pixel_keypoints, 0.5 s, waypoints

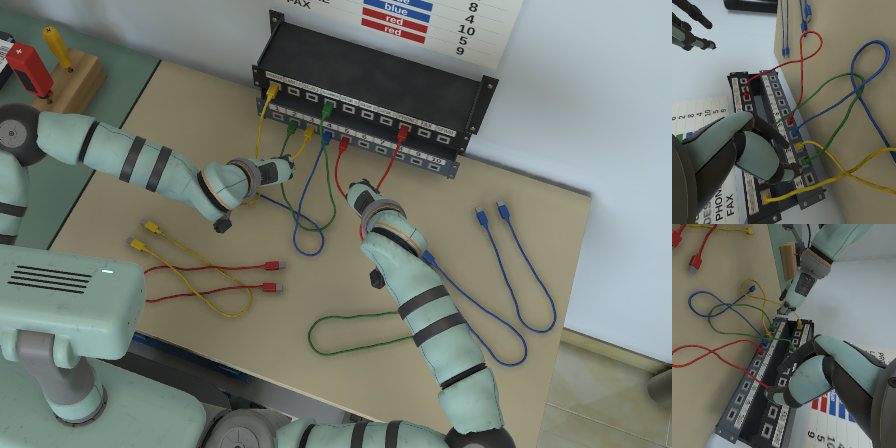R 70 -44 1099, 41 -15 90, -76 -60 25, 14, tips 13 21 105, 13 58 106, 5 37 62. L -114 -111 1212, -13 -34 93, -99 12 -9, 14, tips 12 -21 104, 13 -58 105, 5 -36 63. Base. Camera 1219, 3 -42 -91

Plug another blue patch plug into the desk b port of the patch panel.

R513472500549466501535451500t501499500i500500500m500500499 L425422525390416511408399518t500501500i500500500m500500501 B500500500
